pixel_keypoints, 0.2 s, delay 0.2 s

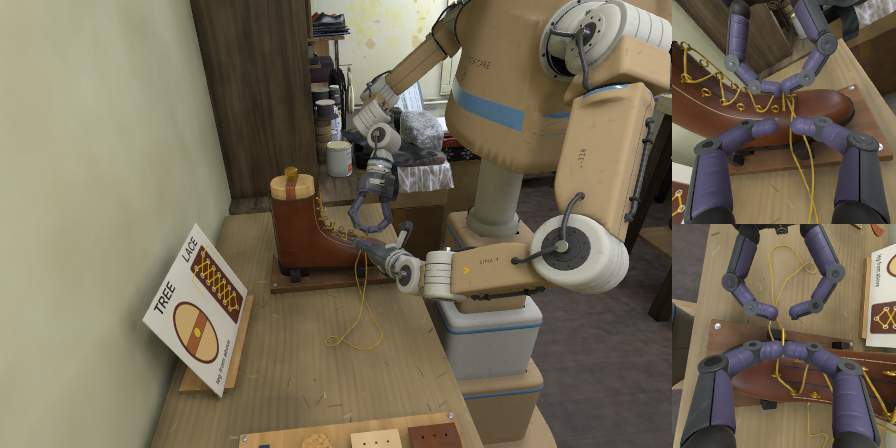R 76 22 941, -19 98 -5, -94 -19 -28, 0, tips 0 -8 131, 0 6 132. L 77 47 922, -33 -22 92, 88 29 38, 12, tips 0 15 130, 0 -14 131. Base. Camera 642, -5 -86 -51

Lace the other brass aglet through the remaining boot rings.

R530440531520508544513505545t500510493i500483489 L528551549523526545509521548t500500500i500500500 B500500500
